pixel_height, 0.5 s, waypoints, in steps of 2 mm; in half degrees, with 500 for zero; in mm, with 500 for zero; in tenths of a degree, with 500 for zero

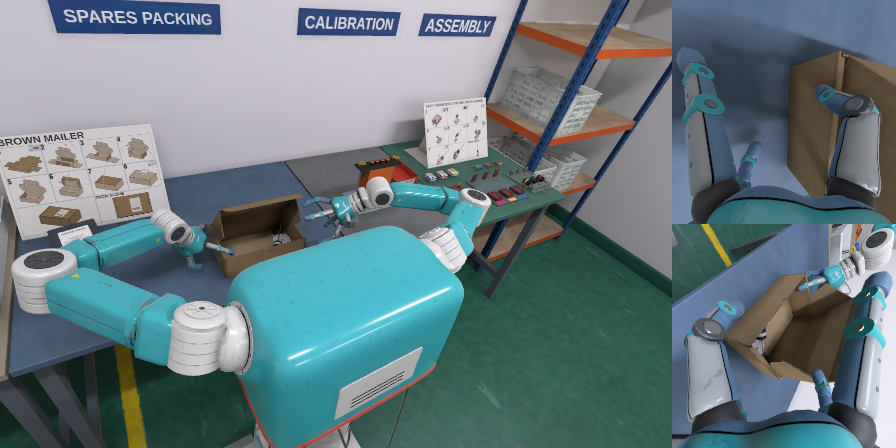R 31 711 872, -82 55 -13, -46 -51 72, 108, tips 0 -61 123, 93 0 112, 0 61 123, -96 0 109. L -289 829 839, 20 83 52, 10 -54 83, 86, tips 0 50 123, 92 0 112, 0 -50 123, -96 0 108. Base. Camera 1663, 9 63 78, 99 -14 0

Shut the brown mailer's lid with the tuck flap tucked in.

R295227476500519500471t500512500i503500496m500479500r499500500 L203249415500500501501t500500500i503500497m500500500r494500494 B500500500
